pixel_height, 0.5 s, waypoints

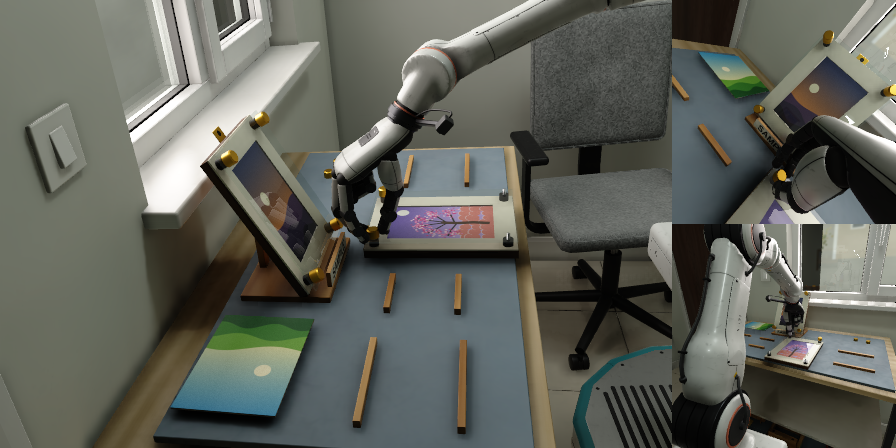R 7 564 1046, 3 100 -1, -99 2 -13, 14, tips 17 48 176, 36 85 178, 8 81 178, -14 60 79, -31 60 73. Base. Camera 632, -5 47 88, 99 10 0

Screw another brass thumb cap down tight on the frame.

R371227067501554500486t509514496i496493498m500494497r500501499l501500500 B500500500
